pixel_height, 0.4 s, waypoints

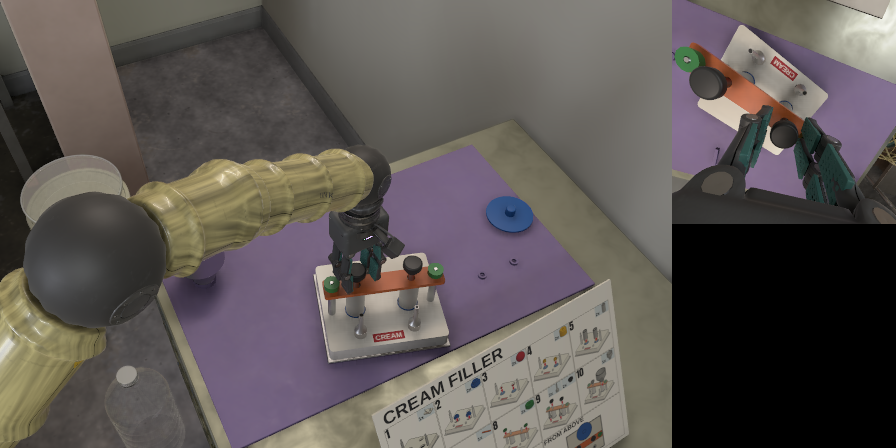R 36 969 700, 0 100 0, -87 0 -49, 41. Base. Camera 1132, 0 77 64, 100 0 0

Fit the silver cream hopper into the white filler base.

R353260186500500500500 B500500500
